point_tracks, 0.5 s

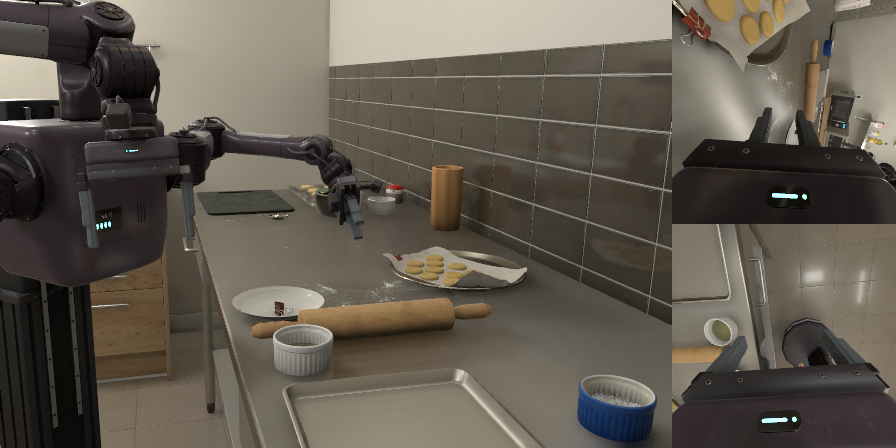R -253 12 826, 9 99 8, -96 11 -26, 110. L 49 7 1427, 23 65 -72, 3 -75 -67, 34. Camera 414, 1 -98 -22
0: (130.8, 140.3, 0.816)
1: (192.0, 227.2, 0.842)
2: (88.5, 238.1, 0.809)
10: (344.2, 193.2, 1.514)
11: (357.5, 217.2, 1.410)
12: (356.2, 234.9, 1.445)

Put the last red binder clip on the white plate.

0: (131.0, 140.3, 0.816)
1: (192.2, 227.3, 0.842)
2: (88.7, 238.2, 0.809)
10: (354.8, 196.3, 1.595)
11: (378.8, 218.8, 1.500)
12: (370.7, 235.8, 1.530)
